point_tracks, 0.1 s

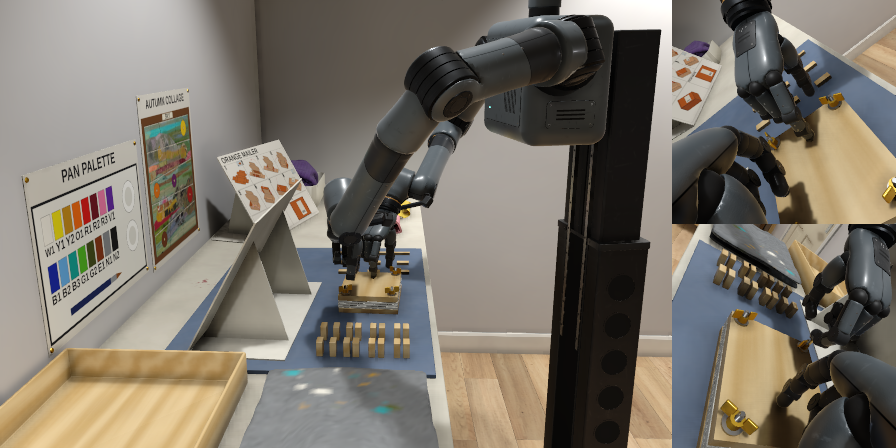R 104 103 1540, -1 98 22, -58 18 -80, 49, tips 16 2 123, 28 90 125, 6 44 75, -13 41 67. L 34 114 1403, 1 97 25, -1 25 -97, 16, tips 18 -24 108, 26 -69 109, 6 -44 75, -13 -40 66. Base. Camera 557, -2 -97 -26
0: (379.5, 217.0, 1.513)
1: (385.8, 262.8, 1.567)
2: (370.9, 269.3, 1.512)
3: (0.016, 0.002, 0.123)
4: (0.028, 0.090, 0.125)
5: (0.006, 0.044, 0.075)
6: (-0.013, 0.041, 0.067)
10: (350.2, 221.9, 1.373)
11: (350.6, 277.7, 1.386)
12: (350.4, 272.3, 1.421)
13: (0.018, -0.024, 0.108)
14: (0.026, -0.069, 0.109)
15: (0.006, -0.044, 0.075)
16: (-0.013, -0.040, 0.066)
base: (0.000, 0.000, 0.000)

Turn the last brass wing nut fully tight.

0: (379.0, 223.1, 1.514)
1: (386.6, 267.0, 1.573)
2: (371.3, 275.4, 1.518)
3: (0.017, 0.002, 0.123)
4: (0.028, 0.093, 0.126)
5: (0.006, 0.044, 0.074)
6: (-0.013, 0.041, 0.066)
10: (371.0, 222.0, 1.364)
11: (371.2, 278.2, 1.377)
12: (370.4, 272.7, 1.412)
13: (0.017, -0.024, 0.108)
16: (-0.013, -0.040, 0.067)
